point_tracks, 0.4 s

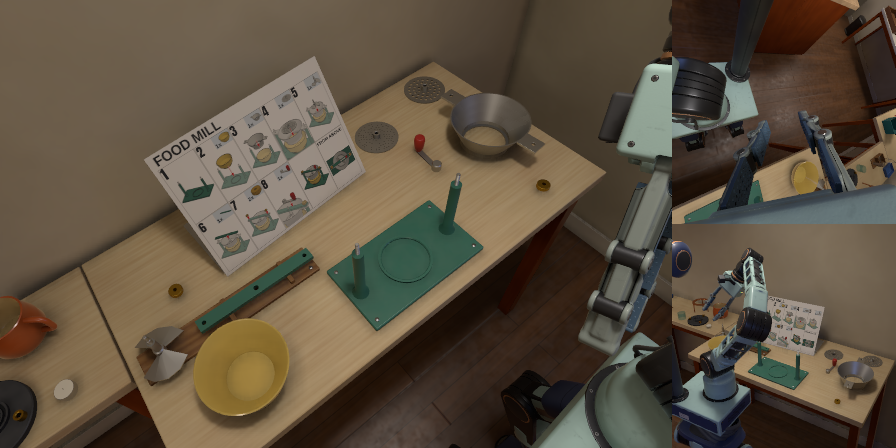R 224 71 357, -15 94 32, -71 12 -69, 50. Base. Camera 850, -8 -57 -82
0: (674.0, 164.9, 0.319)
1: (626.6, 301.0, 0.381)
2: (602.8, 323.8, 0.333)
base: (0.000, 0.000, 0.000)

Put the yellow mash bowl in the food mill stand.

0: (681.4, 232.8, 0.254)
1: (585.9, 386.2, 0.312)
2: (520.1, 377.5, 0.280)
